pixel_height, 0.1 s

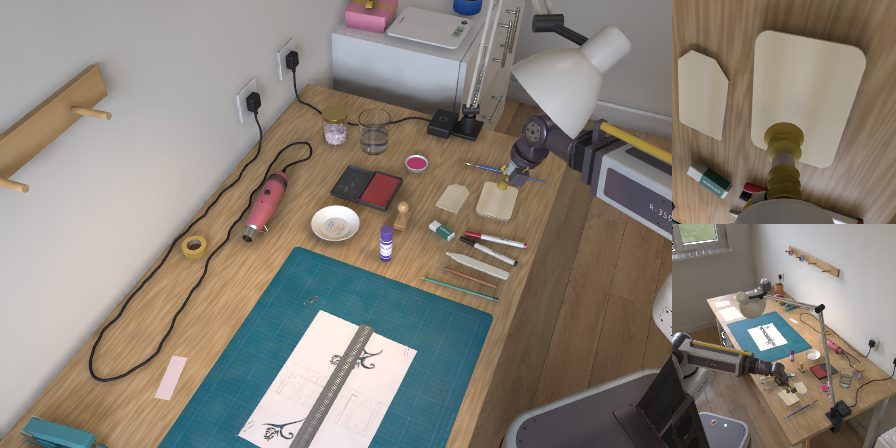R 346 1009 1043, -29 95 14, 96 29 0, 40. Camera 1061, -2 73 68, 100 3 0

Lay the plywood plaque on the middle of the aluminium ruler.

R500189042499500496500
